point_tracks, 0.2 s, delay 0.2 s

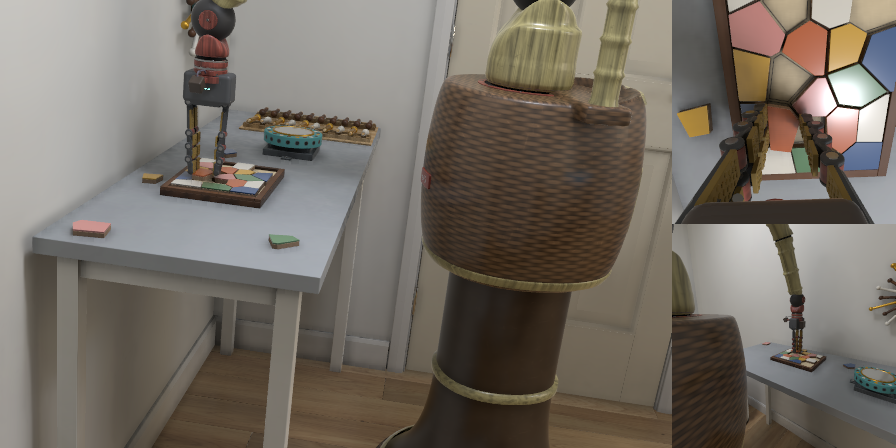R -256 -119 1625, -10 95 30, 99 13 -8, 33. Base. Camera 457, 10 -95 -30
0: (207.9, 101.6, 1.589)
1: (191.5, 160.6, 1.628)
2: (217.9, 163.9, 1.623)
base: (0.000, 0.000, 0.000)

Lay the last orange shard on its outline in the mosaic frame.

0: (207.4, 105.0, 1.591)
1: (187.5, 163.4, 1.630)
2: (221.2, 167.7, 1.624)
